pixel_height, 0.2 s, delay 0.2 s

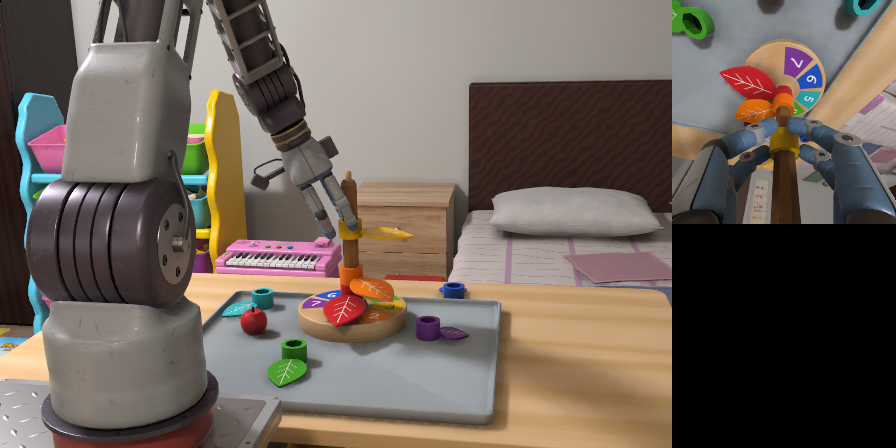R -8 328 1279, 41 91 8, -18 -1 98, 9, tips 18 -14 143, 18 11 143, -18 24 146, -18 -23 146. Base. Camera 504, -1 25 97, 100 3 0

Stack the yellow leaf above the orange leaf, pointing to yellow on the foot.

R338253127500500500524t500488503i500515504m500502500r500498501
